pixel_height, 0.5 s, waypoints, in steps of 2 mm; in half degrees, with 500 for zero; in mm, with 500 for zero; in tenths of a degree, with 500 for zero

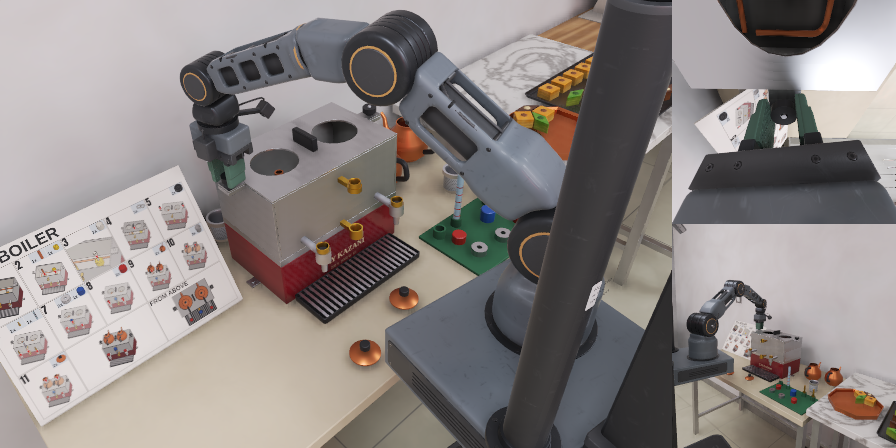R -223 590 874, 0 100 0, 81 0 -59, 28. Base. Camera 1604, -3 63 77, 100 5 0

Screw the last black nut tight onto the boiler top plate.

R227174507501625499472 B500500500
